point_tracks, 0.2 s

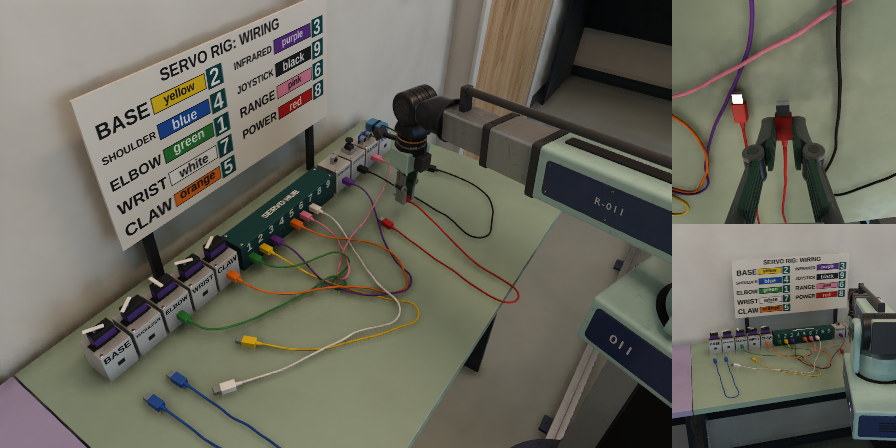R 158 -68 1223, -1 75 66, 73 -44 52, 15. Base. Camera 1608, 1 -76 -65
0: (409.2, 149.3, 1.144)
1: (398.9, 196.7, 1.214)
2: (408.9, 190.4, 1.232)
base: (0.000, 0.000, 0.000)

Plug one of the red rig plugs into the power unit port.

0: (410.5, 122.5, 1.155)
1: (402.5, 170.1, 1.227)
2: (407.9, 166.6, 1.238)
